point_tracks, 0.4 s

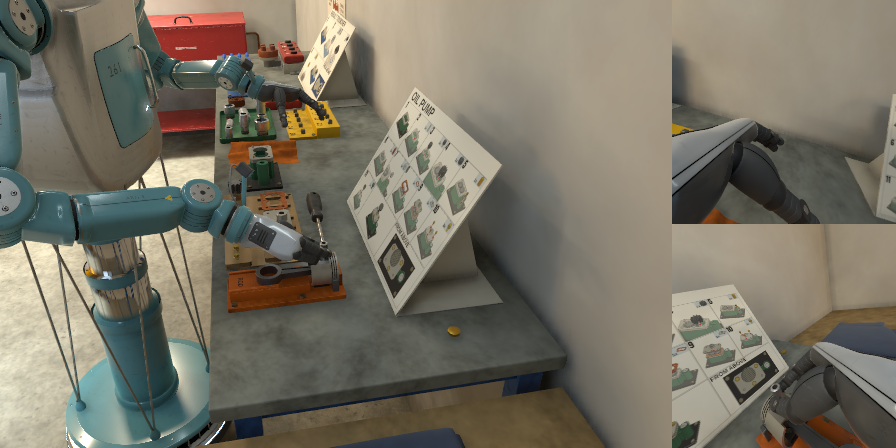R -25 45 935, 68 24 69, 58 40 -71, 1, tips 15 36 123, 16 59 125, 7 45 63. L -84 -272 1380, 51 81 -28, -79 32 -53, 96, tips 15 12 123, 21 -106 124, 4 -106 125. Base. Camera 588, -1 -86 -50
0: (267.6, 233.6, 0.853)
1: (317.2, 246.3, 0.943)
2: (323.9, 251.6, 0.928)
3: (0.015, 0.036, 0.123)
4: (0.016, 0.059, 0.125)
5: (0.007, 0.045, 0.063)
10: (279.8, 82.8, 1.413)
11: (283.5, 122.2, 1.349)
12: (320.4, 112.6, 1.410)
13: (0.015, 0.012, 0.123)
14: (0.021, -0.106, 0.124)
15: (0.004, -0.106, 0.125)
base: (0.000, 0.000, 0.000)

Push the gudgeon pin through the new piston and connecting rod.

0: (267.9, 236.0, 0.855)
1: (317.3, 248.9, 0.945)
2: (323.7, 253.9, 0.931)
3: (0.015, 0.045, 0.121)
4: (0.017, 0.051, 0.122)
10: (280.0, 83.0, 1.413)
11: (283.7, 122.4, 1.349)
12: (320.6, 112.8, 1.410)
